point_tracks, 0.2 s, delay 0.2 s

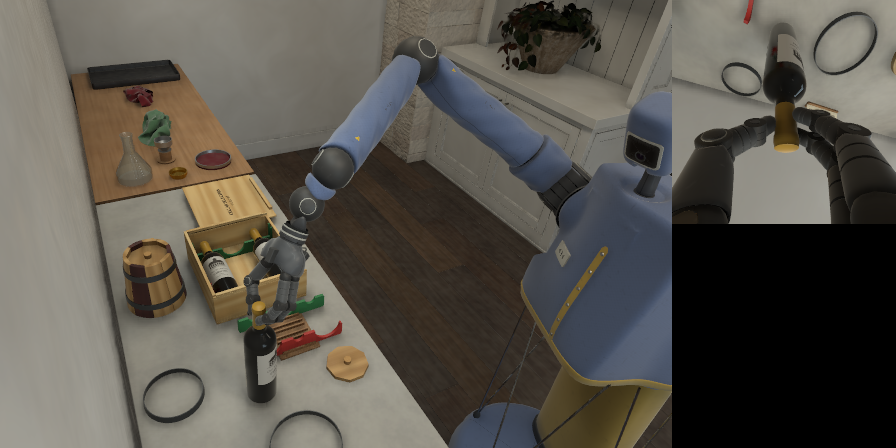R -169 196 1093, -40 91 12, 74 40 -55, 18, tips 0 -20 175, 15 20 177, -15 20 178. Base. Camera 1101, 5 -81 -59
0: (280.0, 262.6, 1.079)
1: (253.5, 306.9, 1.103)
2: (264.7, 315.4, 1.083)
3: (0.000, -0.020, 0.175)
4: (0.015, 0.020, 0.177)
5: (-0.015, 0.020, 0.178)
base: (0.000, 0.000, 0.000)

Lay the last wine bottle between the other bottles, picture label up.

0: (266.5, 255.9, 1.090)
1: (253.0, 308.2, 1.094)
2: (262.8, 310.2, 1.089)
3: (0.000, 0.007, 0.162)
4: (0.015, -0.001, 0.169)
5: (-0.015, -0.003, 0.168)
base: (0.000, 0.000, -0.001)
